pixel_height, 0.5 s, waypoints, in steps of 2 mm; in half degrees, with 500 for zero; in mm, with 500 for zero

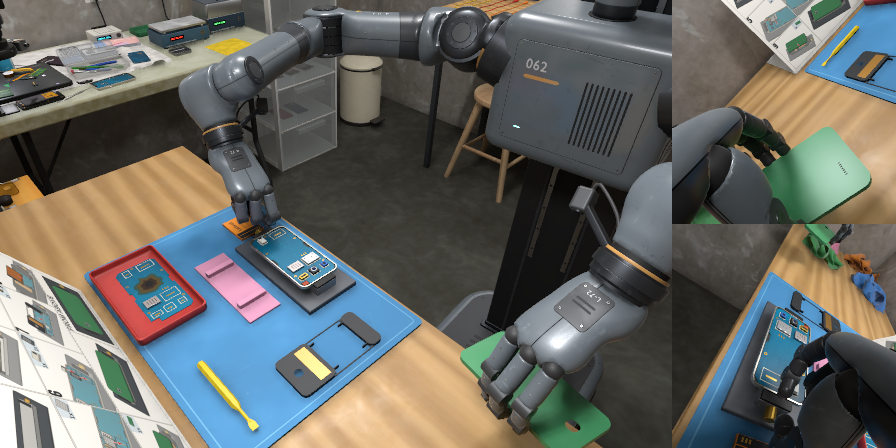R -137 507 671, -1 100 2, 53 2 -85, 6, tips 17 30 107, 25 61 109, 6 44 69, -13 41 61. L 199 445 310, 1 100 0, 89 -1 47, 67, tips 17 -6 124, 28 -90 125, 6 -90 124, -16 -90 121. Camera 1355, 0 61 79, 100 1 0

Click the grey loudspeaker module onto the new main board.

R251208412500500500500t500501500i500500500m500500505r500500505 L528378456500500500485t500487500i502507500m499505500r498501500
